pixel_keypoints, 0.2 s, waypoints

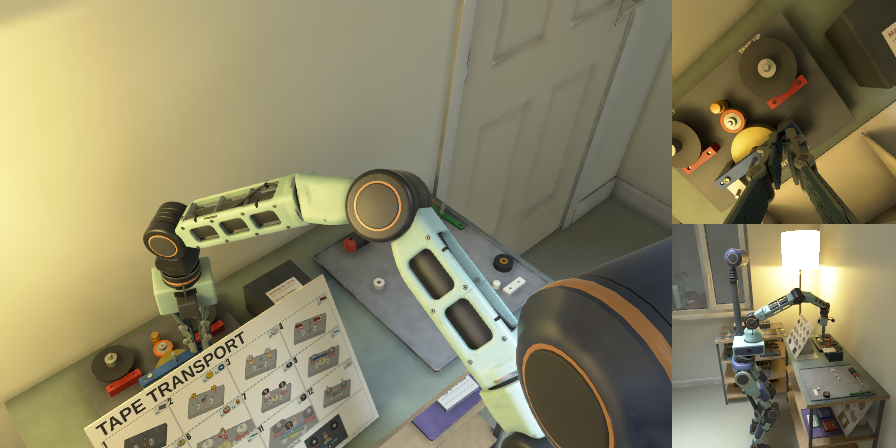R -250 211 1155, 0 72 70, 96 -19 20, 8. Base. Camera 1056, 0 -72 -70

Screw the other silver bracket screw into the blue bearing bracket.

R352609500357670503368673496 B500500500
